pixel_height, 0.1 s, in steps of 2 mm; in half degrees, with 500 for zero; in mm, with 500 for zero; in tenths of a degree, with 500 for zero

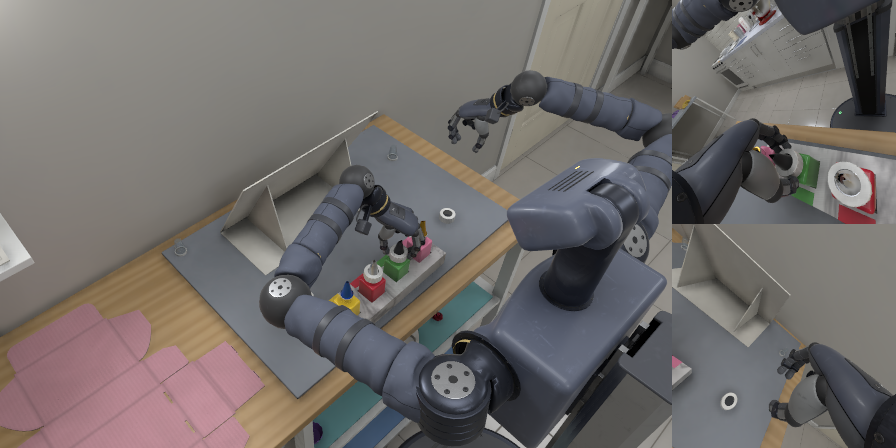R 321 873 1064, 0 100 0, -74 0 67, 40, tips 14 19 124, 24 74 125, 6 74 125, -10 40 66, -21 39 59. L 150 998 826, 0 100 0, -100 0 8, 38, tips 14 -19 125, 25 -73 126, 6 -72 126, -10 -43 56, -22 -42 51. Base. Camera 1985, 0 74 67, 100 -1 0

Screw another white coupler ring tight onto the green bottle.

R465141556500500500499t500500500i500500500m500500500r500500500l500500500 L397250493500453500508t501504500i500495500m500495500r500501501l500500500 B500500500
